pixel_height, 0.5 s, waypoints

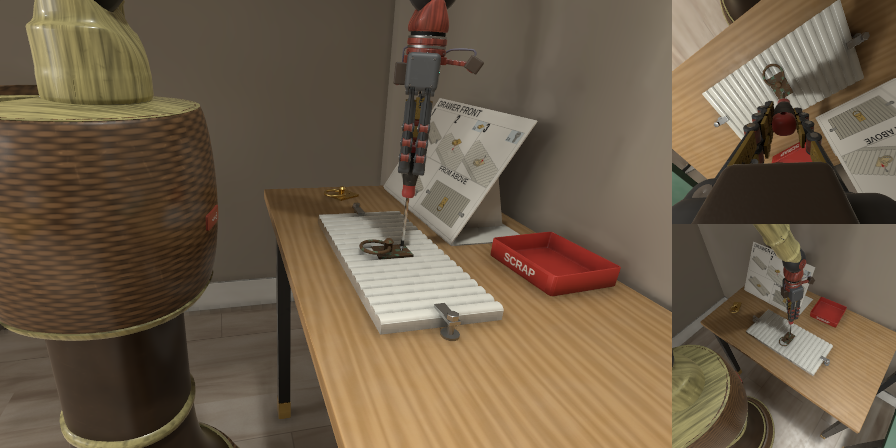R 146 175 761, -1 100 -1, 24 1 97, 31. Base. Camera 358, 2 37 93, 100 -4 0

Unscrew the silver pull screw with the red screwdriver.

R412155191500548499469 B500500500
